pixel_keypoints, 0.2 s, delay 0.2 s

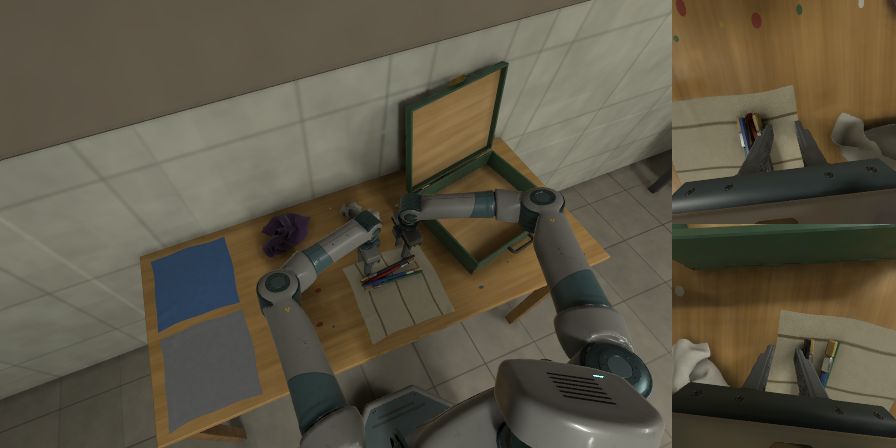R 238 90 1287, 4 54 84, 36 78 -51, 38. L 101 145 1258, 4 55 84, -36 -77 52, 40. Base. Camera 1168, -4 -54 -84

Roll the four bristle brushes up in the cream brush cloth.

R570517500562533500569552500 L529541502525554502532575502 B500500500
